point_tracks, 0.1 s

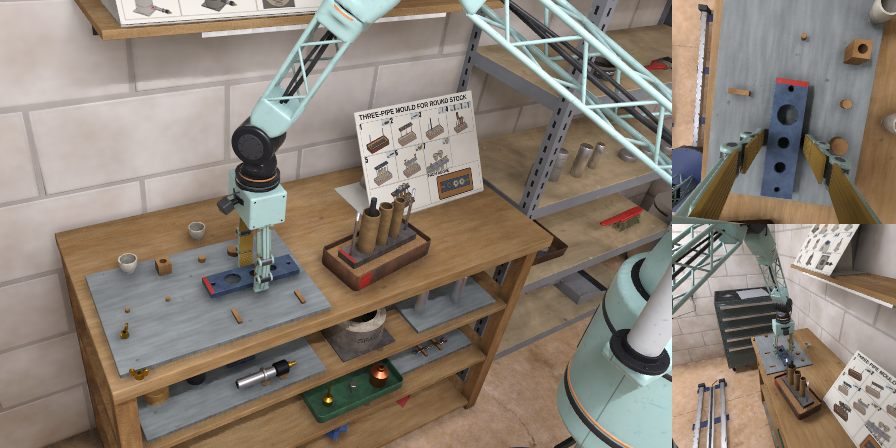R -187 103 1346, -12 80 59, -50 -56 66, 76. Camera 947, 11 -80 -59
0: (254.1, 226.5, 1.275)
1: (260.9, 282.1, 1.314)
2: (243.6, 255.9, 1.377)

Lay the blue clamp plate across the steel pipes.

0: (254.3, 226.2, 1.274)
1: (257.2, 276.2, 1.327)
2: (247.1, 260.9, 1.364)
